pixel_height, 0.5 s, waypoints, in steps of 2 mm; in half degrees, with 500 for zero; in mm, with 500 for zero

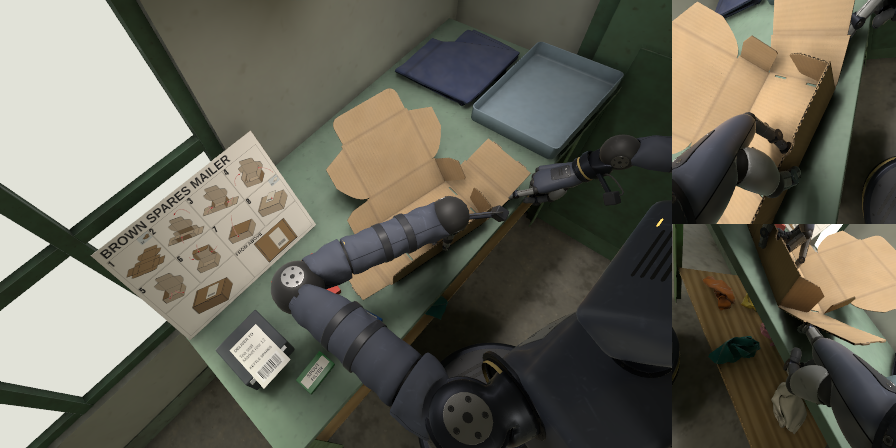R 388 920 555, -2 100 0, -98 -2 17, 0, tips 26 84 87, 26 144 95, 5 40 64, -10 38 59, -21 38 54. L 131 878 448, 0 97 -23, 2 -23 -97, 38, tips 20 -31 124, 25 -51 124, 0 -116 126, -7 -26 99, -20 -38 93. Camera 1712, -12 86 50, 99 14 0

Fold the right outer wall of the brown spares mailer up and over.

R518195398500464536500t500500501i504496506m501500500r500500500l501500501 L441242415497501499485t495491498i498506497m502502501r500502498l501499501
